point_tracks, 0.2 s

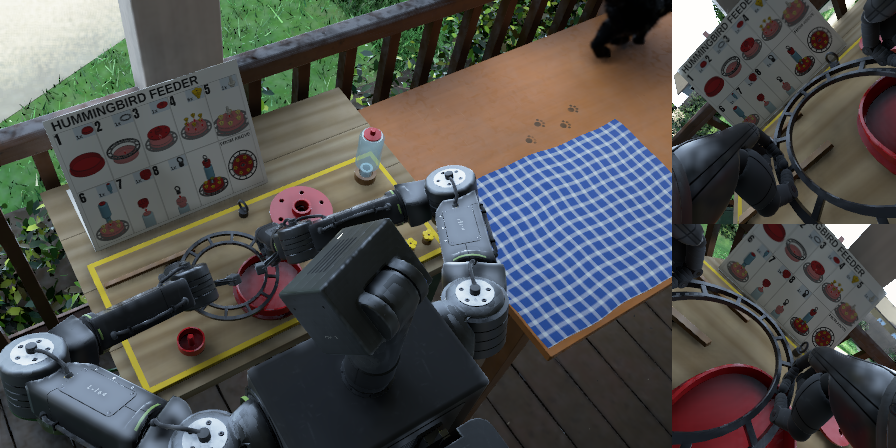R -144 69 1443, -9 58 81, -51 -73 46, 0, tips 15 30 90, 17 44 91, 6 38 53, -8 36 47, -18 35 43. L -297 137 1377, -8 58 81, 51 72 -47, 0, tips 15 -30 91, 16 -45 91, 6 -38 53, -8 -36 47, -19 -35 43. Base. Camera 1281, 8 -58 -81
0: (267.3, 222.8, 1.346)
1: (268.8, 259.3, 1.439)
2: (264.3, 252.2, 1.448)
3: (0.015, 0.030, 0.090)
4: (0.017, 0.044, 0.091)
5: (0.006, 0.038, 0.053)
6: (-0.008, 0.036, 0.047)
7: (-0.018, 0.035, 0.043)
10: (181.0, 258.8, 1.280)
11: (188.9, 295.0, 1.372)
12: (184.8, 287.4, 1.382)
13: (0.015, -0.030, 0.091)
14: (0.016, -0.045, 0.091)
15: (0.006, -0.038, 0.053)
16: (-0.008, -0.036, 0.047)
17: (-0.019, -0.035, 0.043)
base: (0.000, 0.000, 0.000)

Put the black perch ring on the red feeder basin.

0: (299.3, 223.4, 1.353)
1: (299.1, 260.0, 1.445)
2: (294.5, 253.0, 1.454)
3: (0.015, 0.038, 0.086)
4: (0.017, 0.037, 0.086)
7: (-0.017, 0.034, 0.043)
10: (214.8, 259.2, 1.286)
11: (220.5, 295.3, 1.378)
12: (216.2, 287.7, 1.387)
13: (0.016, -0.039, 0.086)
14: (0.018, -0.037, 0.086)
16: (-0.008, -0.037, 0.047)
17: (-0.018, -0.035, 0.043)
